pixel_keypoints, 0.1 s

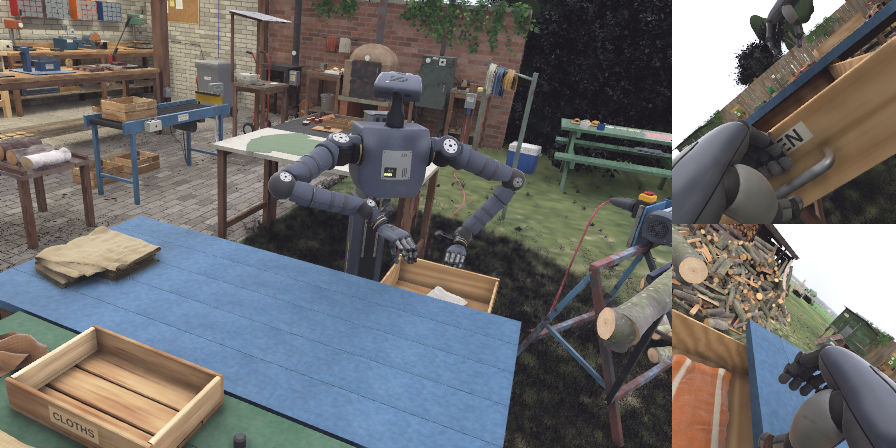R 237 122 1694, 23 97 8, 70 -11 -71, 56, tips 15 11 125, 21 82 126, 4 83 125, -12 83 122, -27 85 109. L 451 197 2008, -30 93 -20, 27 28 92, 30, tips 15 -25 125, 21 -69 125, 4 -70 126, -12 -70 121, -28 -72 109. Base. Camera 1621, 9 -92 -38

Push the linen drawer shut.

R560501500560552498575551502t500499500i500500500m500500500r500500500l500500500 L615531500608573497609571502t500500500i500501500m500500500r500500500l500500500 B500500500
